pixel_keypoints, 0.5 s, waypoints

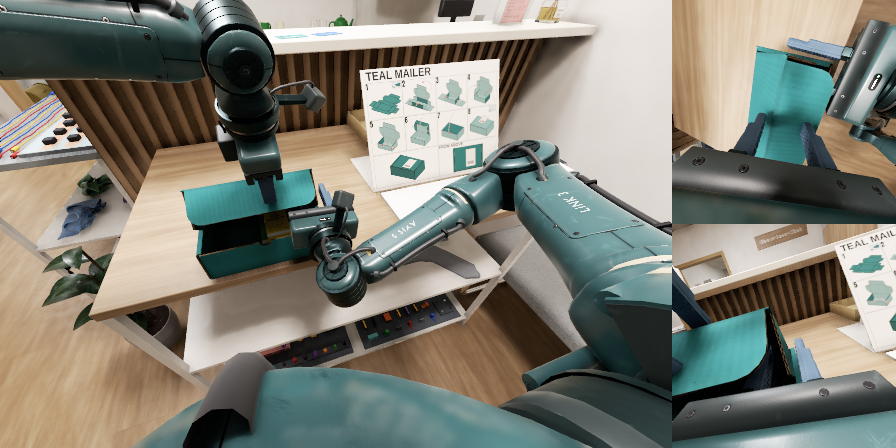R -48 -63 492, -27 -69 68, 96 -16 22, 30. L -116 -70 414, -11 44 89, 29 87 -40, 50. Base. Head -18 44. Camera 1237, 0 -72 -69

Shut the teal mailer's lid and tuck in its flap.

R515538416480474439504466441 L416351506434460507426414502 B500500500
